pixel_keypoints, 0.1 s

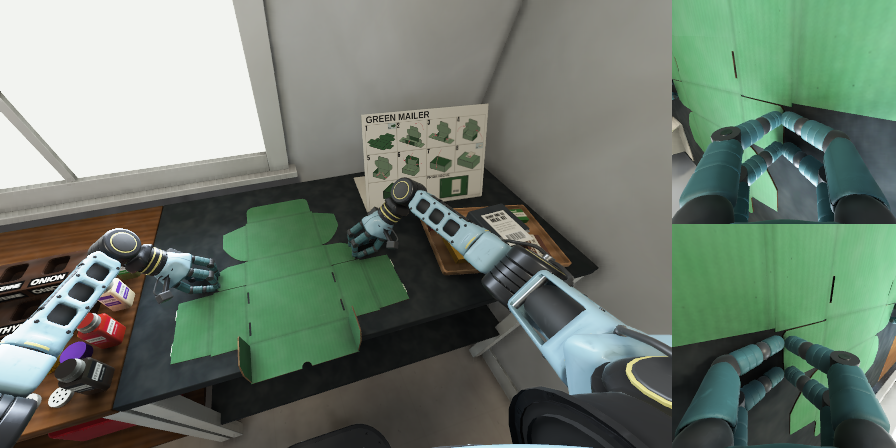R 57 71 748, -56 67 50, -79 -23 -57, 0, tips 19 -7 129, 19 9 129, -19 8 129, -19 -8 128. L -321 149 677, 56 44 71, -79 55 27, 0, tips 19 4 130, 19 -9 131, -19 -8 130, -19 5 129. Base. Head -15 47. Camera 611, 0 -68 -73

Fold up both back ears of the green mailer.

R541496498517538499512536499t500518490i500472482m500472481r500527482 L336560504379585504384580504t500495498i500509496m500509496r500494497 B500500500
